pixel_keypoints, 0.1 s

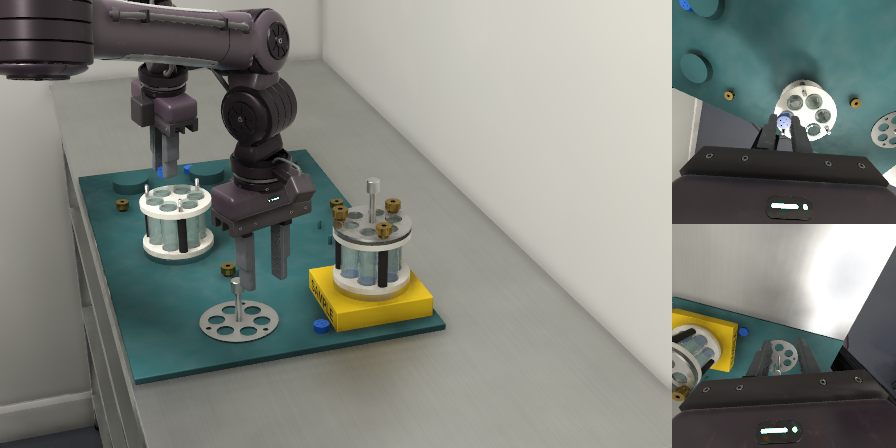R -87 59 1274, -1 90 44, -78 27 -56, 35. L -251 -86 1563, -7 86 50, 62 43 -66, 19. Base. Camera 748, 0 -90 -44

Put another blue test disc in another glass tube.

R425435500 L345313479350432482339419479 B500500500
